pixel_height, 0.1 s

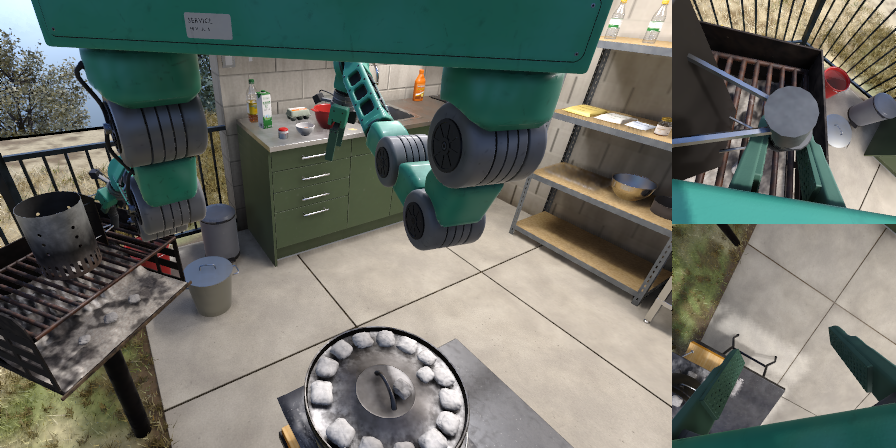R 7 398 1068, -16 98 7, 23 -3 97, 104. L -735 639 1089, -60 72 35, 47 -4 88, 28. Base. Camera 953, 2 53 85, 100 -3 0

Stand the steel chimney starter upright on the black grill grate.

R333148556 L108207316497500500472 B500500500
